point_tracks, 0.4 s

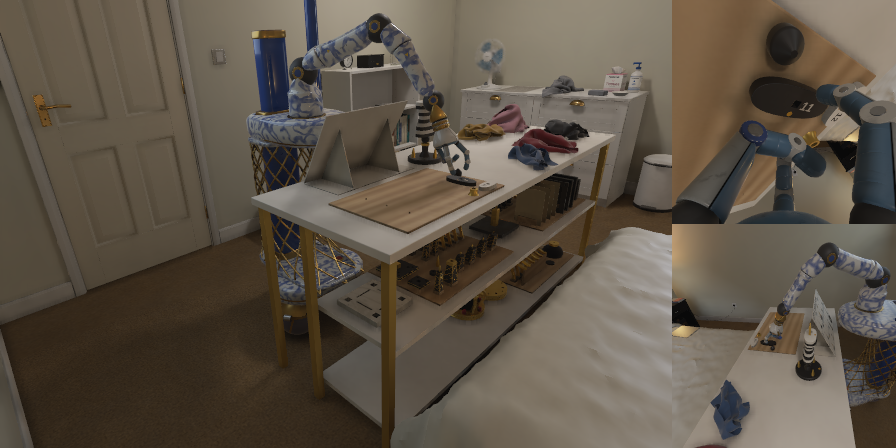R 420 -192 1483, 31 95 8, 57 -12 -81, 59, tips 0 27 98, 37 22 147, -37 22 146. Base. Camera 1249, -5 -91 -40
0: (443.3, 136.4, 1.473)
1: (444.3, 171.4, 1.515)
2: (462.2, 166.4, 1.450)
3: (0.000, 0.027, 0.098)
4: (0.037, 0.022, 0.147)
5: (-0.037, 0.022, 0.146)
base: (0.000, 0.000, 0.000)

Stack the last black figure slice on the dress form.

0: (443.0, 144.6, 1.485)
1: (443.9, 179.1, 1.527)
2: (461.8, 174.4, 1.462)
3: (0.000, 0.029, 0.101)
5: (-0.037, 0.021, 0.146)
